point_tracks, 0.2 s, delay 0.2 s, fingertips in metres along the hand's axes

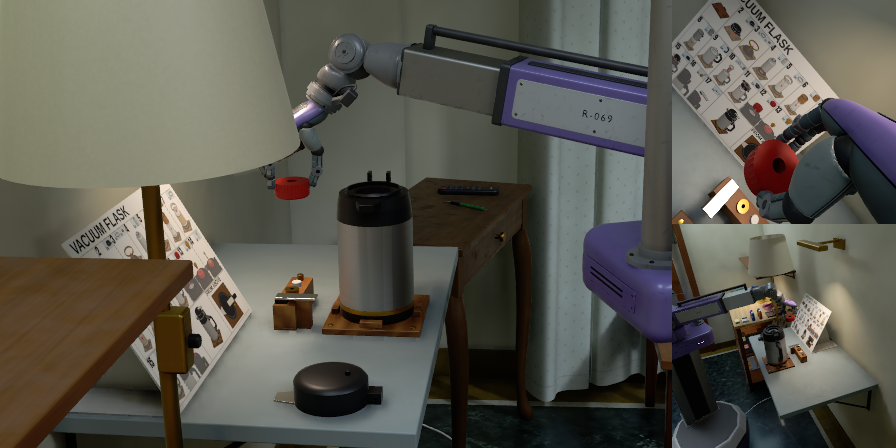R -76 -75 1766, 3 96 29, -100 5 -6, 53, tips 15 13 122, 23 81 123, 6 80 123, -8 29 64, -17 31 57. Base. Camera 694, -4 -96 -28
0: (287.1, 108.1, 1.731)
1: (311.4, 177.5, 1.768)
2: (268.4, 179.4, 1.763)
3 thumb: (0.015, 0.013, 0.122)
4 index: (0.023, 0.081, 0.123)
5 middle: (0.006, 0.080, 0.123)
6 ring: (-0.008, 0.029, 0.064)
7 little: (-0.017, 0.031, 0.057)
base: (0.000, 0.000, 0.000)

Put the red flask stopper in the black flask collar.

0: (340.9, 88.0, 1.749)
1: (359.1, 156.8, 1.790)
2: (326.0, 159.4, 1.777)
3 thumb: (0.016, 0.027, 0.120)
4 index: (0.023, 0.076, 0.123)
5 middle: (0.006, 0.070, 0.121)
6 ring: (-0.008, 0.029, 0.063)
